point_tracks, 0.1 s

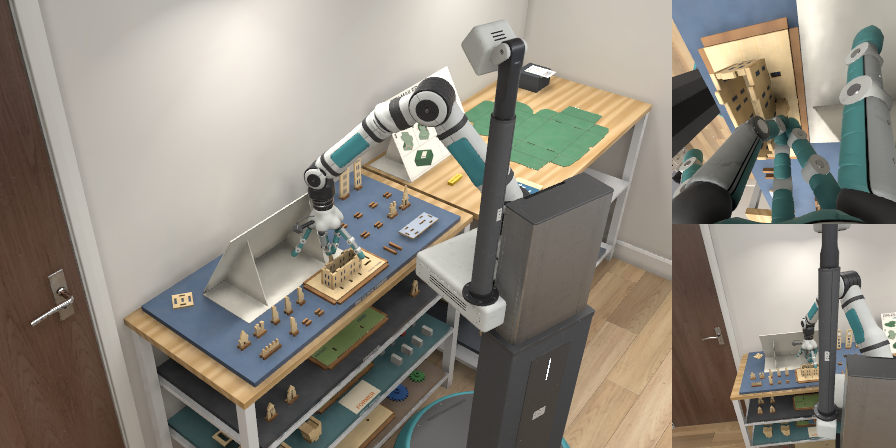R -20 77 2235, 11 85 51, 25 -52 82, 0, tips 0 -5 147, 99 -32 141, 6 4 150, -7 5 149, -106 -35 135. Base. Camera 1461, -1 -81 -58
0: (323.7, 214.0, 2.174)
1: (327.5, 251.0, 2.226)
2: (329.2, 247.3, 2.243)
3: (0.000, -0.005, 0.147)
4: (0.099, -0.032, 0.141)
5: (0.006, 0.004, 0.150)
6: (-0.007, 0.005, 0.149)
7: (-0.106, -0.035, 0.135)
base: (0.000, 0.000, 0.000)

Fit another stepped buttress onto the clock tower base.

0: (325.7, 216.0, 2.171)
1: (329.4, 253.0, 2.223)
2: (331.2, 249.2, 2.240)
3: (0.000, 0.001, 0.143)
4: (0.105, -0.034, 0.136)
5: (-0.001, -0.003, 0.146)
6: (0.000, 0.000, 0.145)
7: (-0.100, -0.033, 0.140)
